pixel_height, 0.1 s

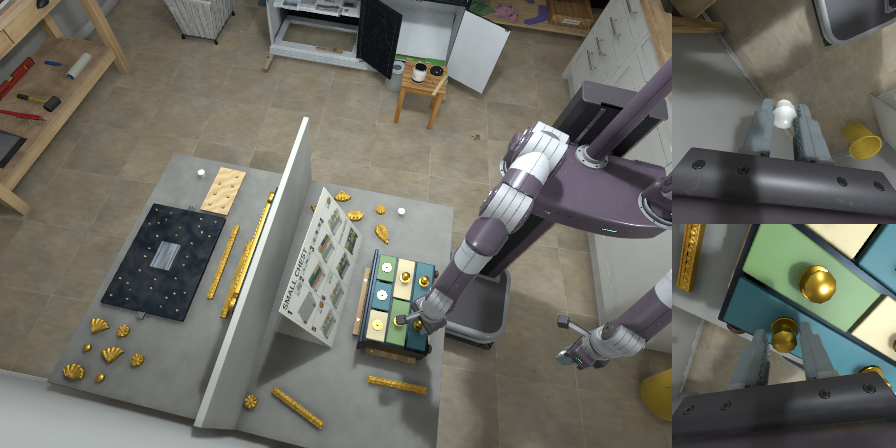R 285 1121 291, 0 100 -1, -47 1 88, 36. L 658 1052 188, 0 100 0, 80 0 60, 26. Base. Camera 1255, 2 87 49, 100 -3 0

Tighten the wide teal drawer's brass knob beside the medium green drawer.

R420323134500500501464 L565355202500500500476 B500500500
